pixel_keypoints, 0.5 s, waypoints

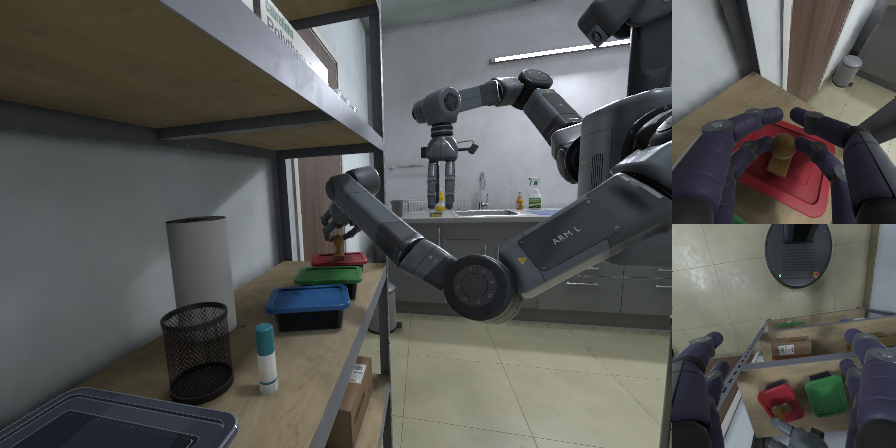R 305 -67 888, 5 99 13, -37 14 -92, 151, tips 22 -87 176, 22 87 176, -22 87 176, -22 -87 176. L 2 26 1051, -27 52 81, 93 -10 37, 7, tips 22 16 172, 22 -11 171, -22 -23 175, -22 23 175. Camera 321, -5 -99 -13

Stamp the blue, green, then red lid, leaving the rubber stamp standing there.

R604401500 L510481500508508507490512492t500518503i500476505m500488501r500512501
